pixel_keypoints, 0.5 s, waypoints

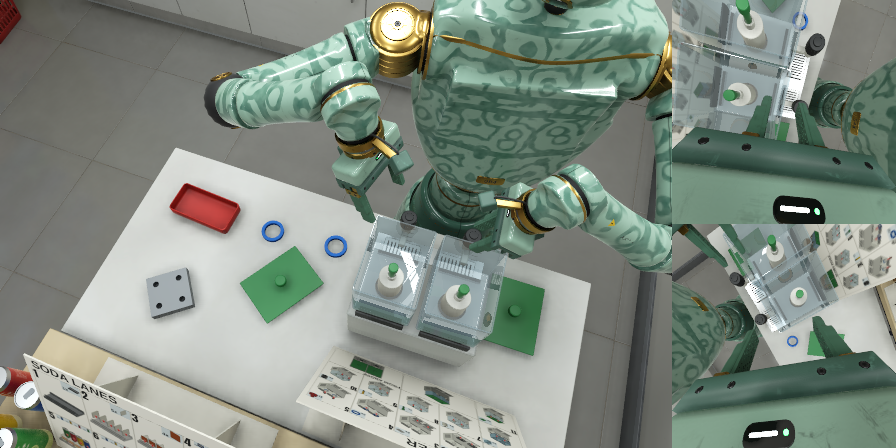R 78 -46 773, 31 58 75, -59 74 -33, 76. L 260 22 847, -34 29 89, 31 -86 40, 34. Base. Camera 1869, -3 -43 -90

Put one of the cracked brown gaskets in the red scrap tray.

R527380500 L678514575639523564634553570 B500500500
